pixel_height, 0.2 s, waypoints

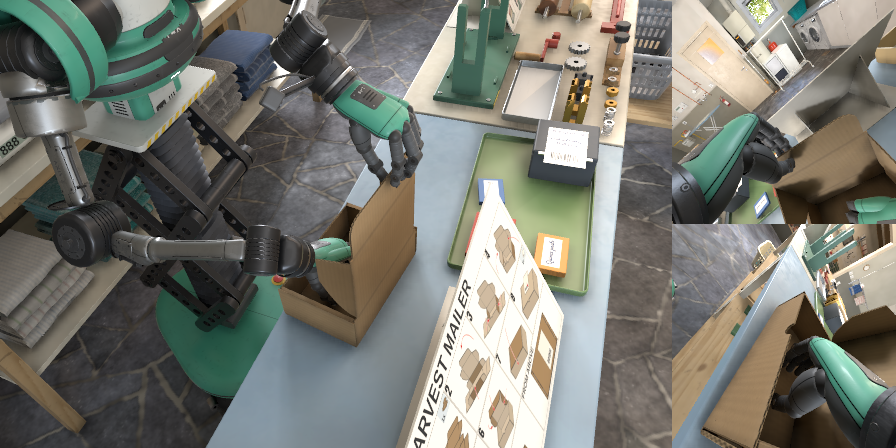R -59 765 569, 29 94 -15, 54 -3 84, 42, tips 14 18 124, 21 75 125, 4 75 125, -13 76 122, -27 78 109. L 33 512 573, 18 98 -12, -83 21 51, 6, tips 16 -35 124, 21 -55 126, 4 -57 125, -13 -54 122, -28 -58 109. Base. Camera 784, -6 73 69, 100 9 0

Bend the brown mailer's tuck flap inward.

R340288010499500502504t500500500i501506501m499500500r500500500l500501500 L391175270500500500494t499495500i500504500m500505500r500503499l500505500 B500500500
